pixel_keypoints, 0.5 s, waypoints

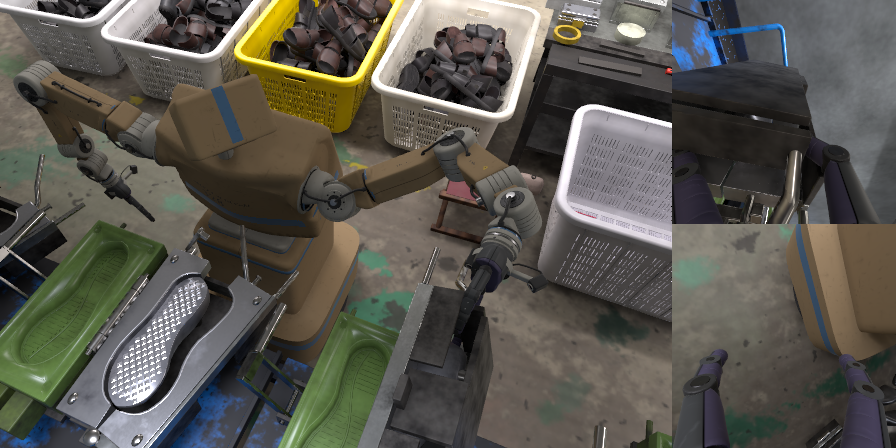R -649 -48 1704, 32 57 75, 70 39 -59, 126, tips 0 -74 146, 0 74 147. L 181 153 763, -53 73 -43, -10 -56 -82, 94, tips 0 7 146, 0 -103 128. Camera 1694, 0 -60 -80

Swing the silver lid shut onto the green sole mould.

R282443500 L635550499603618499602666502t500499497i500497497
